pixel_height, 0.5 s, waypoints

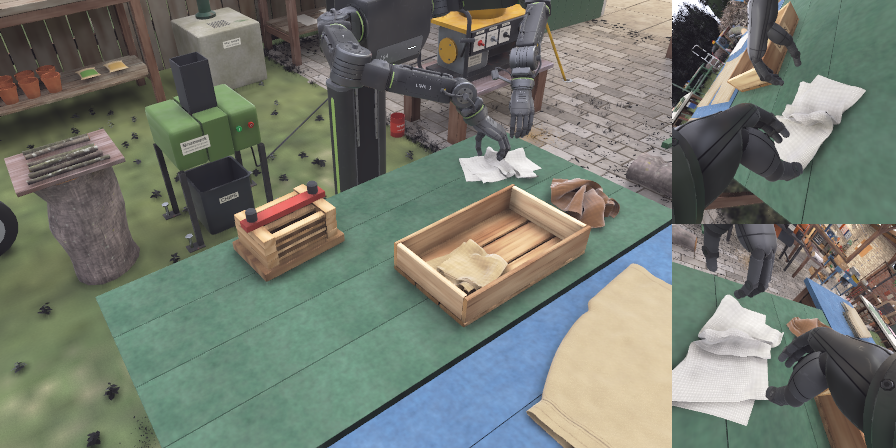R 375 774 1315, -4 100 1, 98 4 -21, 38, tips 12 14 104, 18 64 105, 3 64 105, -10 65 102, -23 67 92. L 470 775 1439, 0 100 4, 19 -4 98, 38, tips 12 -14 105, 18 -64 105, 3 -65 105, -11 -65 103, -23 -67 92. Base. Camera 858, -4 60 80, 100 6 0

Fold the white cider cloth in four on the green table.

R478149084501532505498t500501500i500498500m500500500r500500500l500499500 L518129083506467499498t500500500i500500500m500501500r500500500l500501500 B500500500
